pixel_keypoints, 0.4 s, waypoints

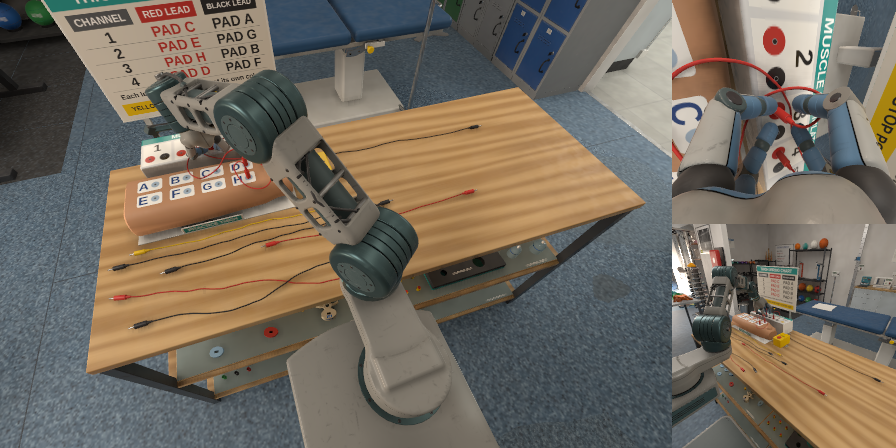R -348 -227 856, -16 6 99, 50 -86 13, 31, tips 0 -24 157, 27 0 157, 0 26 157, -24 0 157. Base. Head -18 56. Camera 1526, 0 -56 -83

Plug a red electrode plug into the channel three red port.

R360351495367389495378361496t500498501i499500500m500499500r499500501 B500500500 E501500
